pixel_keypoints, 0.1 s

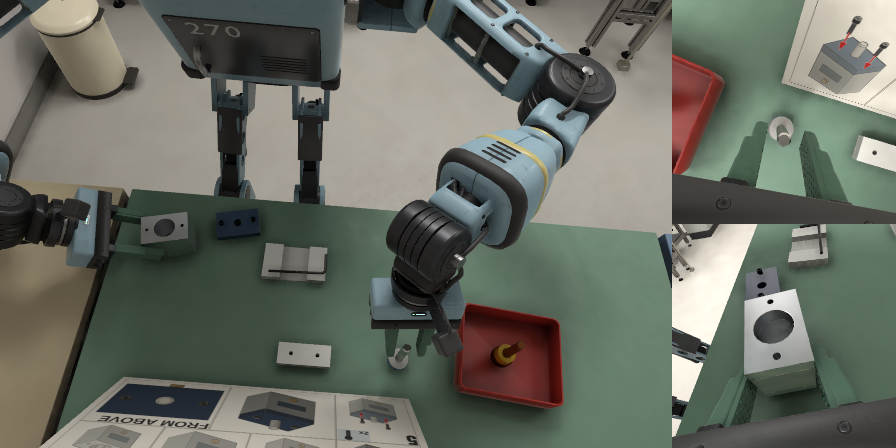R -295 22 771, 78 16 61, 17 88 -45, 48. L 98 171 663, -2 73 68, -100 0 -3, 32. Base. Camera 740, 5 -46 -89

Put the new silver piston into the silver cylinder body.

R237501500319495497319543503 L579606512549685510586685510
